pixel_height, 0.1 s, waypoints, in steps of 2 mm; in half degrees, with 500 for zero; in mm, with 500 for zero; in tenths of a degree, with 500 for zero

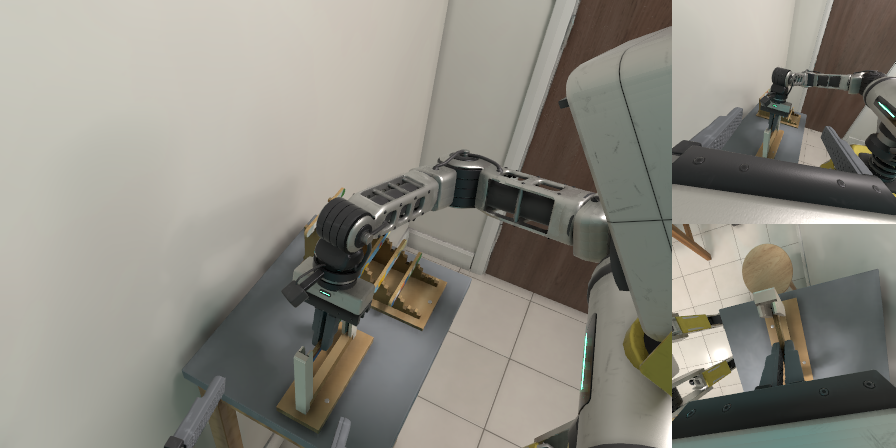R 2 701 462, -12 97 -22, -87 0 49, 5. L -39 461 224, 26 23 94, 96 8 -28, 110. Base. Camera 1685, 2 70 71, 100 -3 0

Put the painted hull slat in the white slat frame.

R321364454498499502495 L275412612 B500500500
